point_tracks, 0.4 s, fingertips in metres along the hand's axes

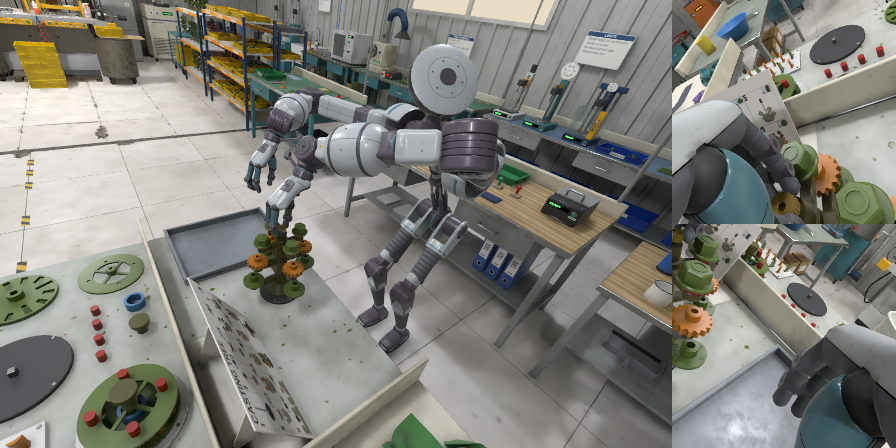R -288 -157 1231, -12 82 57, -57 41 -71, 50, tips 21 23 153, 34 93 154, 9 93 154. L -174 7 994, -10 81 57, 55 -43 71, 18, tips 23 -38 153, 34 -75 154, 9 -77 154. Base. Camera 1643, 12 -81 -57
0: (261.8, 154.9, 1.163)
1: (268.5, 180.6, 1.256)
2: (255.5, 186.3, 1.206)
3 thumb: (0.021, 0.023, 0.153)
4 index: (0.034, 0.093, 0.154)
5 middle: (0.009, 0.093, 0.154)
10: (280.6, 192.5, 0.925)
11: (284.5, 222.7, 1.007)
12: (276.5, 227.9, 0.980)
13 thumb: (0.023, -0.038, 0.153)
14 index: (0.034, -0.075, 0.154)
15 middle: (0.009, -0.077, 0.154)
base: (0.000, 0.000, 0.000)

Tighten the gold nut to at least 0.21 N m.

0: (261.7, 155.0, 1.163)
1: (268.5, 180.7, 1.256)
2: (255.4, 186.4, 1.206)
3 thumb: (0.022, 0.022, 0.153)
10: (281.1, 192.9, 0.924)
11: (284.1, 225.4, 0.995)
12: (276.8, 225.5, 0.990)
13 thumb: (0.025, -0.068, 0.142)
14 index: (0.032, -0.063, 0.150)
15 middle: (0.008, -0.064, 0.148)
